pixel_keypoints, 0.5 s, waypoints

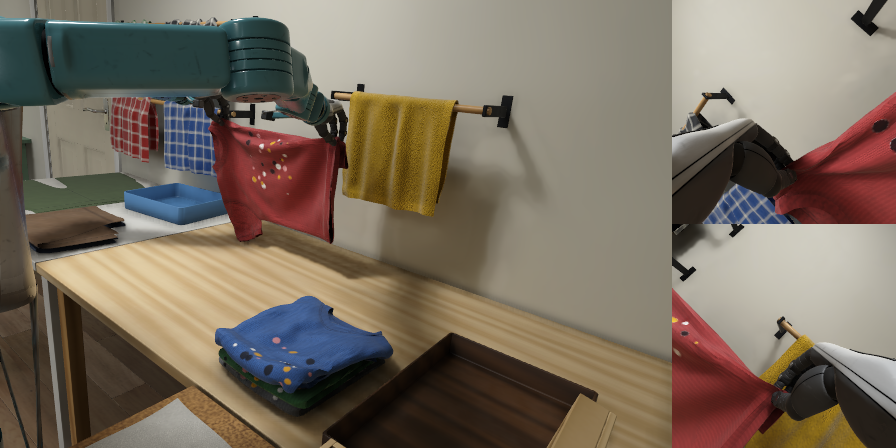R -4 -195 1073, 21 63 75, 41 -75 51, 0, tips 16 43 122, 21 56 125, 4 56 124. L -321 -293 1312, 21 63 75, -41 75 -52, 0, tips 15 -41 123, 21 -55 124, 5 -55 124. Base. Camera 462, 8 -96 -28

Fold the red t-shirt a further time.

R471332472482400475485391475t501511495i499490496m500499499 L353309478371366480374358480t502488496i499510496m500504498 B500500500
